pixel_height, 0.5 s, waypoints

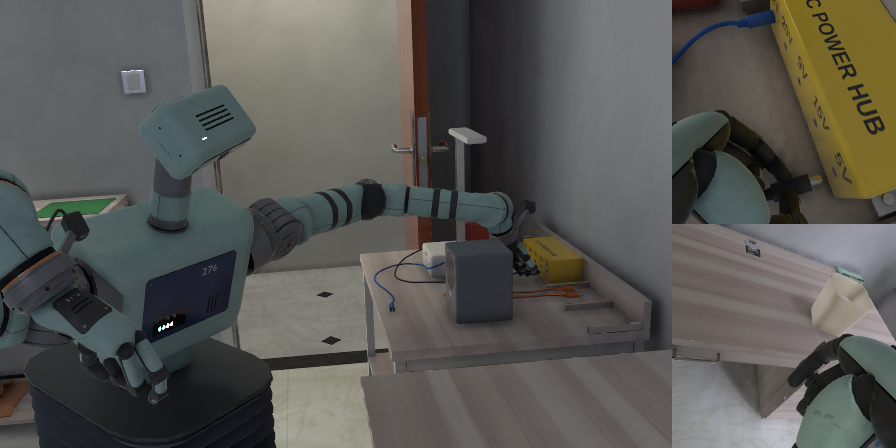R -214 300 563, 5 96 27, 85 10 -52, 37, tips 13 5 95, 12 73 96, 5 37 62. L 436 551 1478, 61 70 -37, 14 -56 -82, 1, tips 12 -28 90, 15 -46 92, 5 -37 53. Base. Camera 574, -2 26 97, 100 6 0

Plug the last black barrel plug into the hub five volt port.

R130388273500500500501t500500500i500500500m500500500 L533274025500500500499t503495498i501505497 B500500500
